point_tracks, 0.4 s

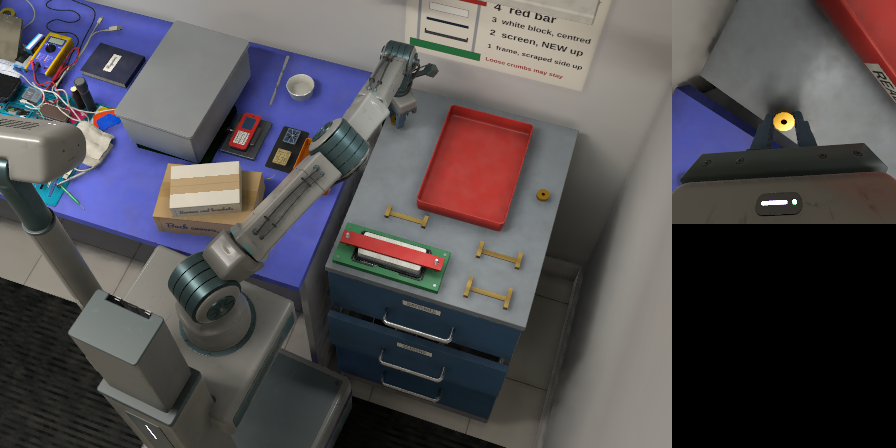R 151 -264 2084, 4 50 86, 44 77 -47, 28. Base. Camera 1689, -4 -51 -86
0: (396.6, 86.4, 1.981)
1: (390.9, 110.6, 2.096)
2: (400.0, 124.3, 2.073)
base: (0.000, 0.000, 0.000)

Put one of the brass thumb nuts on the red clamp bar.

0: (389.7, 94.3, 1.924)
1: (386.8, 122.7, 2.032)
2: (390.9, 128.5, 2.023)
